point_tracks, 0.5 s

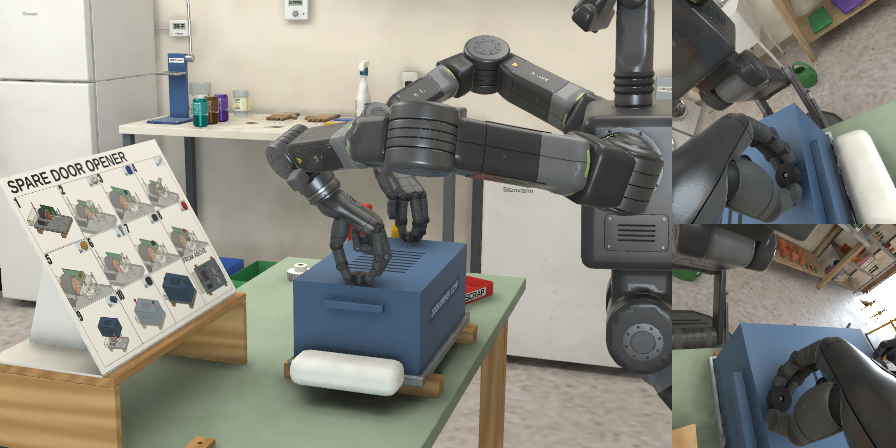R 138 18 1879, 0 97 22, 47 20 -86, 22, tips 15 29 125, 24 65 125, 6 65 125, -10 40 66, -21 39 59. L 37 81 1601, 0 98 22, -100 -2 9, 19, tips 16 -30 124, 23 -64 125, 6 -64 124, -9 -40 63, -21 -39 57. Base. Camera 630, 0 -98 -22
0: (408.4, 169.9, 1.852)
1: (401.7, 230.1, 1.896)
2: (413.5, 234.6, 1.861)
3: (0.015, 0.029, 0.125)
4: (0.024, 0.065, 0.125)
5: (0.006, 0.065, 0.125)
6: (-0.010, 0.040, 0.066)
7: (-0.021, 0.039, 0.059)
10: (357.7, 200.1, 1.575)
11: (345.6, 272.6, 1.603)
12: (369.7, 273.1, 1.600)
13: (0.016, -0.030, 0.124)
14: (0.023, -0.064, 0.125)
15: (0.006, -0.064, 0.124)
16: (-0.009, -0.040, 0.063)
17: (-0.021, -0.039, 0.057)
base: (0.000, 0.000, 0.000)

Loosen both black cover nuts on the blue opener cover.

0: (408.9, 169.7, 1.852)
1: (402.7, 231.3, 1.885)
2: (413.3, 232.9, 1.872)
3: (0.018, 0.056, 0.114)
4: (0.022, 0.050, 0.120)
5: (0.005, 0.053, 0.119)
6: (-0.010, 0.040, 0.061)
7: (-0.021, 0.040, 0.054)
10: (358.7, 199.4, 1.575)
11: (352.0, 272.9, 1.598)
12: (365.3, 271.3, 1.606)
13: (0.018, -0.056, 0.113)
14: (0.021, -0.051, 0.121)
15: (0.005, -0.053, 0.120)
16: (-0.010, -0.040, 0.059)
17: (-0.021, -0.039, 0.054)
base: (0.000, 0.000, 0.001)
